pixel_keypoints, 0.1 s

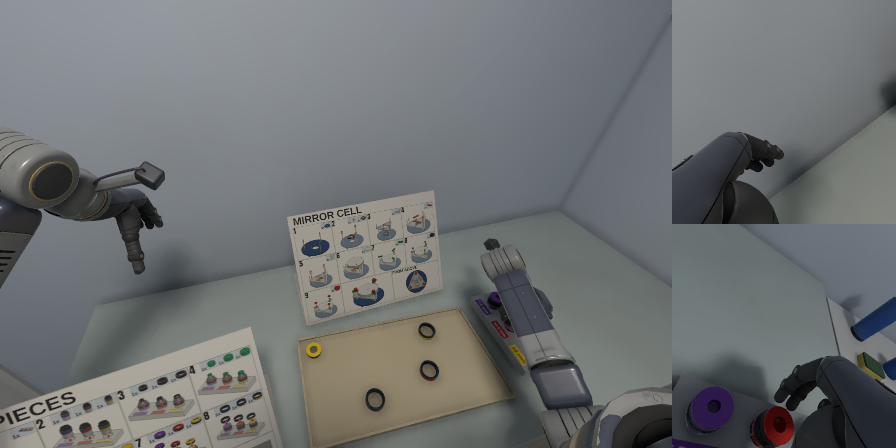R 456 236 742, 0 78 63, 100 2 -2, 43, tips 15 18 124, 24 75 125, 6 76 125, -10 40 66, -21 39 59. L -332 33 517, 0 78 63, 24 61 -76, 96, tips 15 12 123, 21 -106 124, 4 -106 125, -13 -107 122, -28 -104 102. Base. Camera 716, 0 -78 -63

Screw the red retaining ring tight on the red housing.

R699592500668645484688630515t500500500i500500500m500500500r500500500l500500500 L280438501303561501319496501 B500500500
